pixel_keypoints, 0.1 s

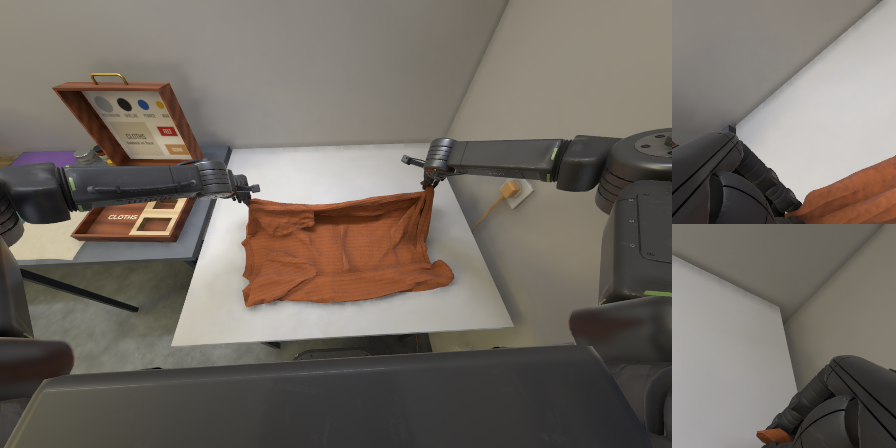R 282 -125 700, 1 55 83, 54 -70 46, 0, tips 13 28 105, 17 41 105, 3 40 106, -10 38 102, -24 75 92. L -263 -72 667, 0 56 83, 17 82 -55, 0, tips 12 -29 105, 17 -42 105, 3 -38 105, -11 -38 102, -23 -40 92. Base. Head -3 56. Camera 1428, 0 -55 -83

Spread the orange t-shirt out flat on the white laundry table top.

R607390473592442476593435478t502522491i499490495m501493496r500501500l500500500 L391413476407464479408457480t503479492i499511495m501504498r500500500l500500500 B500500500
